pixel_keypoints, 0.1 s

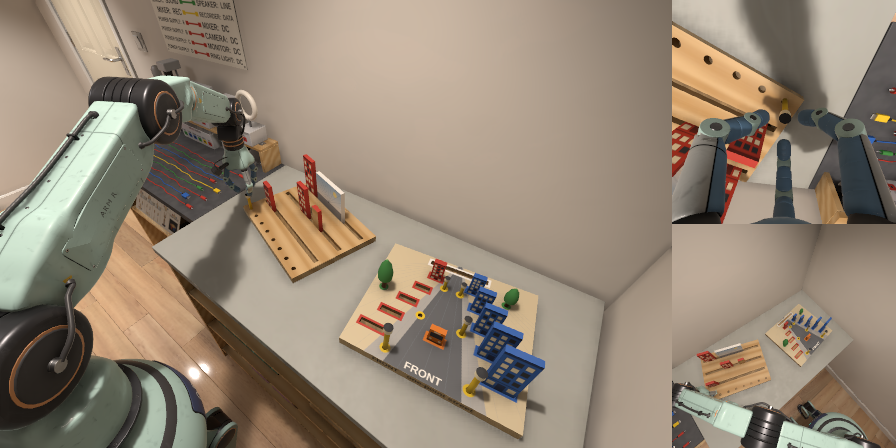R -294 -118 996, 3 74 67, -54 -55 64, 38, tips 0 -28 147, 23 13 146, -23 13 146. Base. Camera 683, -3 -74 -67

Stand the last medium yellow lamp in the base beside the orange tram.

R401397503413451505408441499t500501499i500500500m500500500 B500500500
